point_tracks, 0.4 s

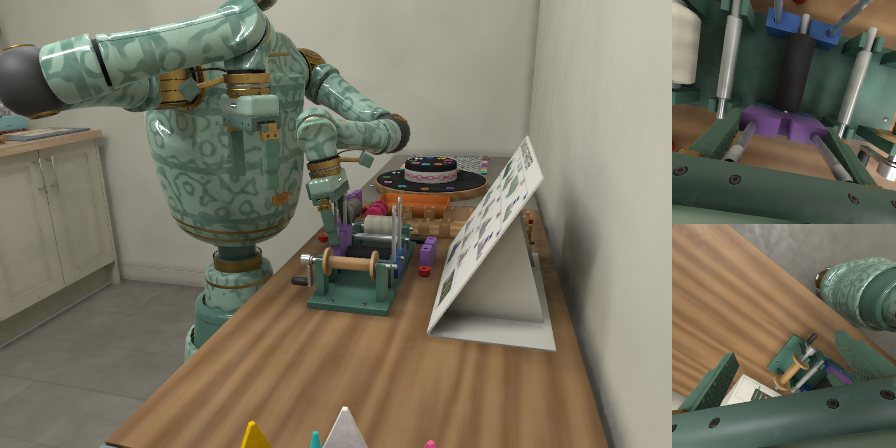R -127 -77 798, 3 95 30, -54 -24 81, 110. L 10 14 1062, 23 94 24, -28 30 -91, 89. Base. Camera 424, -3 -95 -30
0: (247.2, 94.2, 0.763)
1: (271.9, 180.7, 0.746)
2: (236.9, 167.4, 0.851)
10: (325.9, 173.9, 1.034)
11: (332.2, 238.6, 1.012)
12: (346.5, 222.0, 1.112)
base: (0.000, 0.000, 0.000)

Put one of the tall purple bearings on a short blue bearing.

0: (247.2, 94.2, 0.763)
1: (271.9, 180.7, 0.746)
2: (237.0, 167.4, 0.851)
10: (326.0, 174.2, 1.033)
11: (331.6, 240.0, 1.006)
12: (347.1, 221.4, 1.118)
